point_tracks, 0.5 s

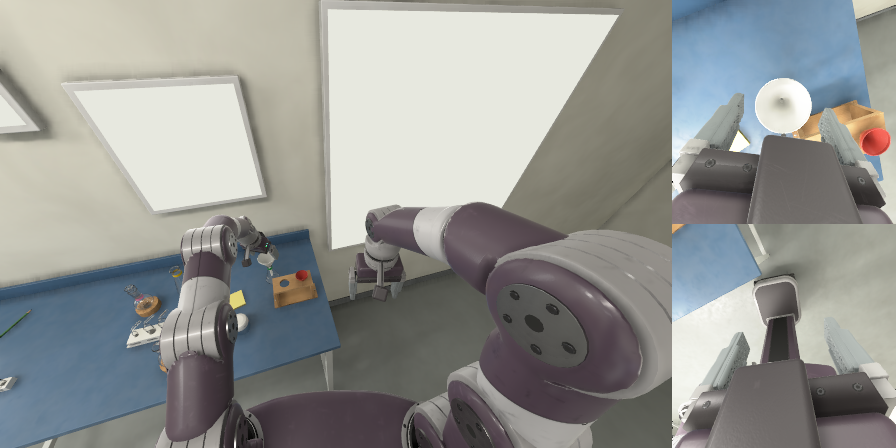R 93 169 558, 0 75 66, 100 -2 3, 94. L -294 122 922, 7 49 87, 97 15 -17, 94. Base. Camera 1733, 0 -75 -66
0: (378.5, 259.5, 0.480)
1: (349.6, 291.5, 0.557)
2: (395.1, 290.0, 0.560)
10: (252.2, 240.2, 0.818)
11: (276.5, 255.0, 0.913)
12: (251.1, 250.3, 0.932)
base: (0.000, 0.000, 0.000)

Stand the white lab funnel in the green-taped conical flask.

0: (378.7, 259.9, 0.479)
1: (349.7, 291.7, 0.556)
2: (395.3, 290.2, 0.559)
10: (240.5, 234.8, 0.740)
11: (268.4, 251.7, 0.835)
12: (240.9, 246.6, 0.854)
